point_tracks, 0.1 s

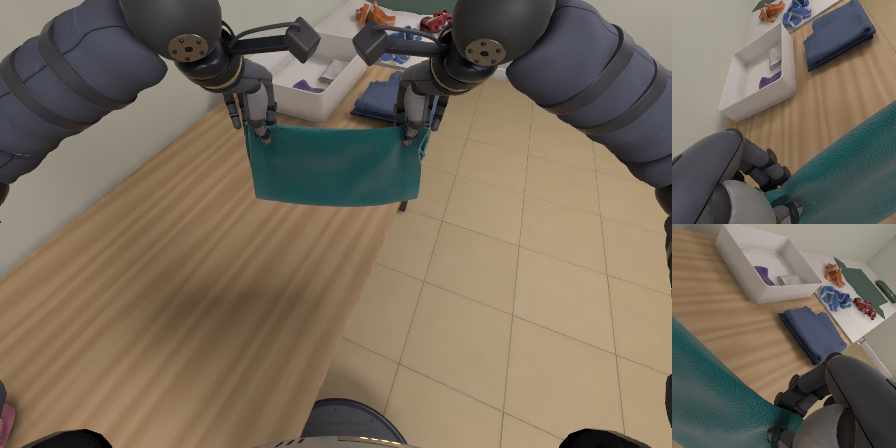R 109 -135 458, 0 60 80, -8 -80 60, 2, tips 16 41 123, 23 58 126, 5 58 125, -13 52 122, -28 53 109. L -111 -137 459, -1 61 79, -7 79 -61, 4, tips 19 -41 123, 21 -61 125, 4 -59 125, -13 -55 122, -27 -56 109. Base. Head 0 53. Camera 1410, 0 -61 -80
0: (424.9, 53.2, 0.362)
1: (407.4, 139.8, 0.452)
2: (404.2, 131.0, 0.465)
3: (0.016, 0.041, 0.123)
4: (0.023, 0.058, 0.126)
5: (0.005, 0.058, 0.125)
6: (-0.013, 0.052, 0.122)
7: (-0.028, 0.053, 0.109)
10: (245.3, 51.7, 0.364)
11: (261.8, 139.2, 0.452)
12: (265.1, 129.9, 0.466)
13: (0.019, -0.041, 0.123)
14: (0.021, -0.061, 0.125)
15: (0.004, -0.059, 0.125)
16: (-0.013, -0.055, 0.122)
17: (-0.027, -0.056, 0.109)
base: (0.000, 0.000, 0.000)
head: (-0.001, 0.920)

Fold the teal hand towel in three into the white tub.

0: (424.6, 53.0, 0.362)
1: (407.0, 139.4, 0.452)
2: (404.2, 131.3, 0.464)
3: (0.019, 0.066, 0.110)
4: (0.020, 0.040, 0.119)
5: (0.005, 0.048, 0.121)
10: (244.7, 51.6, 0.363)
11: (261.7, 138.5, 0.452)
12: (264.5, 130.6, 0.464)
13: (0.019, -0.066, 0.111)
14: (0.020, -0.043, 0.119)
15: (0.005, -0.053, 0.122)
16: (-0.013, -0.054, 0.122)
17: (-0.028, -0.056, 0.109)
base: (0.000, 0.000, -0.118)
head: (-0.001, 0.922)
